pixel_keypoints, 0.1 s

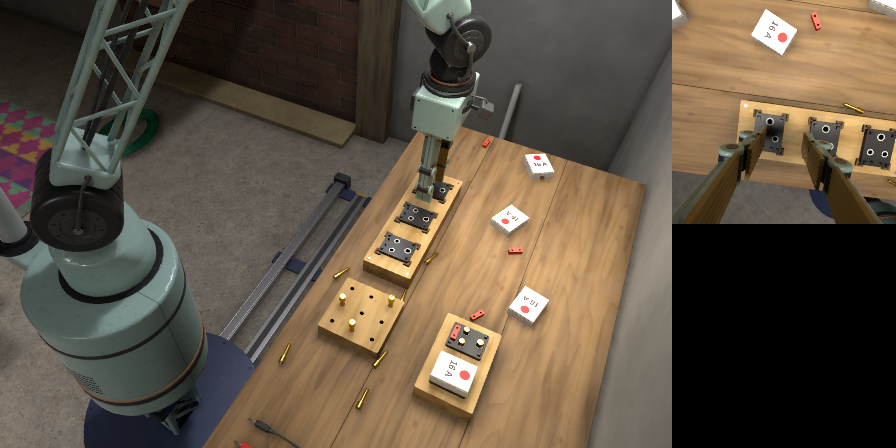R 199 -91 1142, 0 66 75, -47 67 -58, 57. Base. Camera 886, 0 -66 -75

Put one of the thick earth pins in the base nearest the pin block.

R592385468589441463581463478
